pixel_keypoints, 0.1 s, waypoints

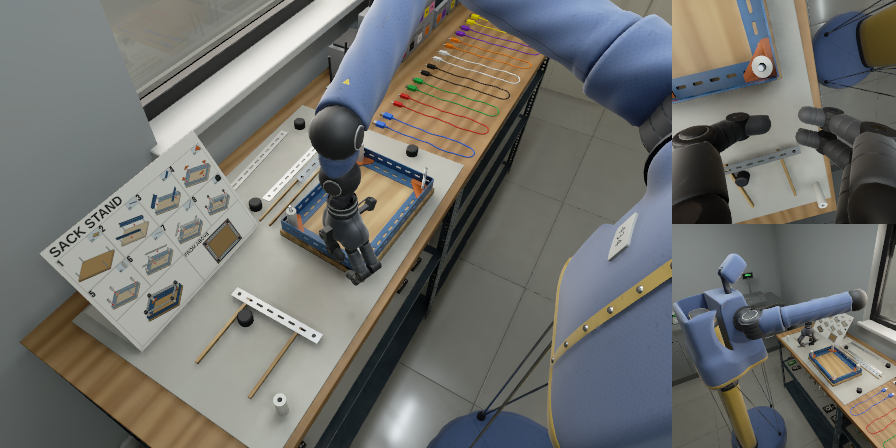R 27 93 1053, 8 68 73, 62 54 -57, 30, tips 0 -27 159, 15 26 160, -15 26 160. Base. Camera 987, -2 -64 -77

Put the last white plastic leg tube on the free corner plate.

R494542463490582469506607464t500499499i500500500m500500500 B500501500
